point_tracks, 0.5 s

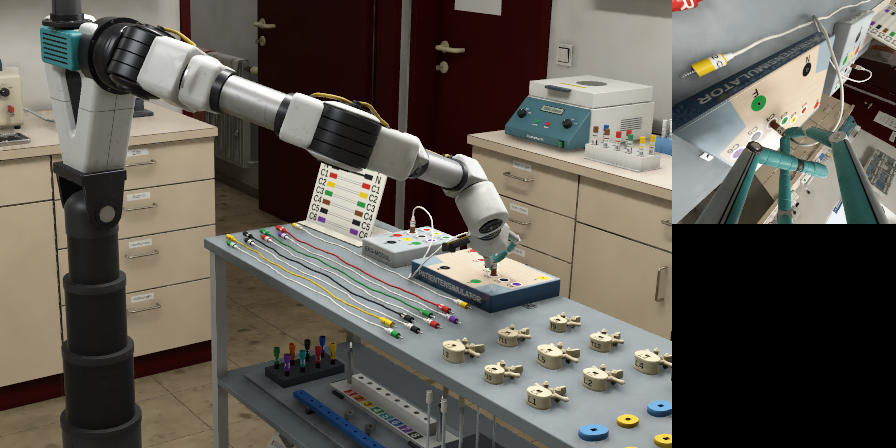R 329 76 2184, 21 35 91, 20 -93 31, 33, tips 0 53 154, 7 4 198, -5 4 197. Base. Camera 763, 2 -96 -28
0: (488.6, 240.3, 2.074)
1: (491.0, 271.6, 2.176)
2: (494.9, 247.8, 2.192)
3: (0.000, 0.053, 0.154)
4: (0.007, 0.004, 0.198)
5: (-0.005, 0.004, 0.197)
base: (0.000, 0.000, 0.000)

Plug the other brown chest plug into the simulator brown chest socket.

0: (488.5, 239.8, 2.075)
1: (490.5, 273.3, 2.175)
2: (495.2, 245.0, 2.194)
4: (0.012, 0.007, 0.199)
5: (-0.013, 0.007, 0.198)
